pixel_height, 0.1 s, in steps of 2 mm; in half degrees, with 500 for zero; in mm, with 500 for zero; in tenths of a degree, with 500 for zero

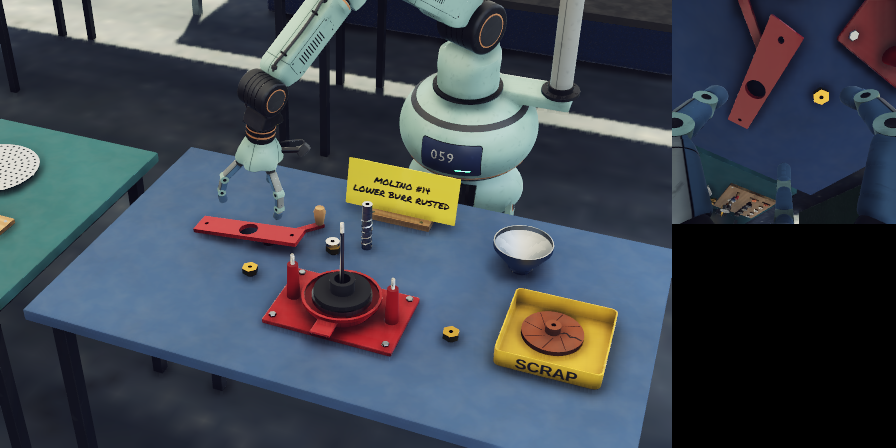R -163 1112 1707, -9 99 9, -34 5 -94, 122, tips 0 -70 147, 60 35 146, -60 34 147. Base. Camera 2047, 0 57 82, 100 0 0

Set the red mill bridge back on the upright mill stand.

R247202449499502496501t500500499i500500500m500500500 B500500500
